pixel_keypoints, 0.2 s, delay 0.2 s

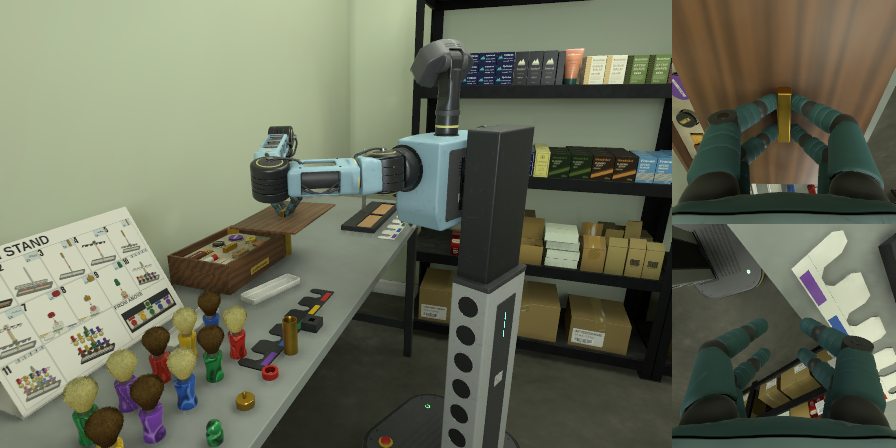R 276 -15 1634, 1 95 30, -50 -26 83, 30, tips 18 -23 131, 19 23 131, -19 23 131, -19 -23 131. L -155 -45 1367, 3 95 30, 93 8 -36, 7, tips 19 11 130, 19 -12 130, -19 -11 131, -19 12 130. Base. Camera 553, -1 -95 -30

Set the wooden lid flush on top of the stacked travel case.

R575445500578496497568490503t500500500i500500500m500500500r500500500 L406420483412477484408477482t500472483i500539470m500540468r500461470 B500500500
